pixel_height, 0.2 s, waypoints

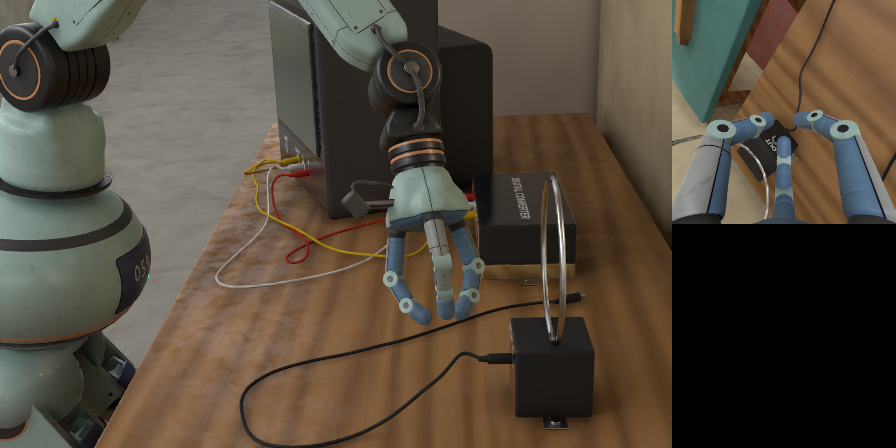R 86 458 945, 10 85 -51, -4 52 85, 27, tips 0 -22 147, 19 11 146, -19 11 146. Base. Camera 569, -2 35 94, 100 6 0

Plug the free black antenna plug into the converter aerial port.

R442307111500500500501t500500500i500500500m500500500 B481484530
